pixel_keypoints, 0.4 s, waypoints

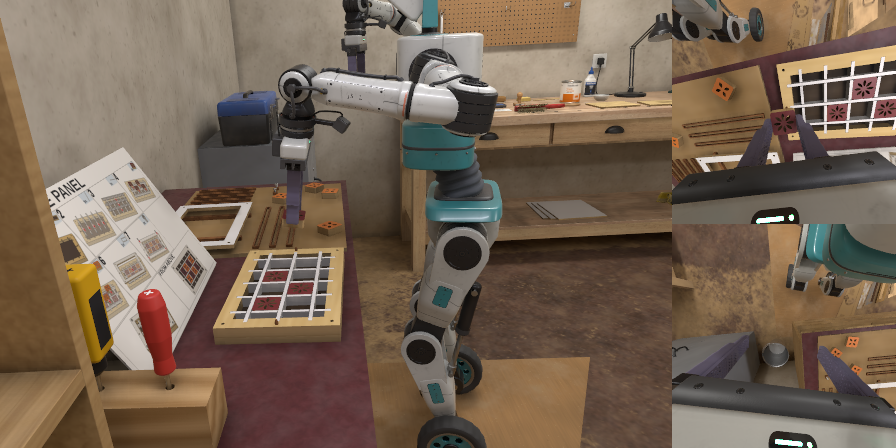R 71 -436 1637, 5 94 35, -23 35 -91, 128. L -86 -25 1028, -7 88 48, -3 48 -88, 43. Base. Camera 450, -5 -94 -35

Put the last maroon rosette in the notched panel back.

R519241500 L470443453466537460468516453 B500500500
